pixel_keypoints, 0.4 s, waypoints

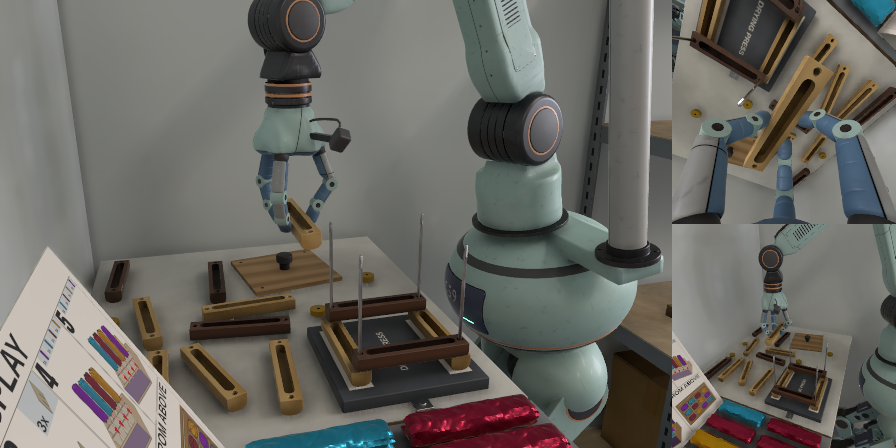R -60 -11 801, 0 95 31, -95 10 -29, 33, tips 0 -25 146, 21 13 147, -21 13 146. Base. Camera 444, 0 -95 -31

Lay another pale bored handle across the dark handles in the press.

R495345432509485430479487436t500518492i495487496m505489496
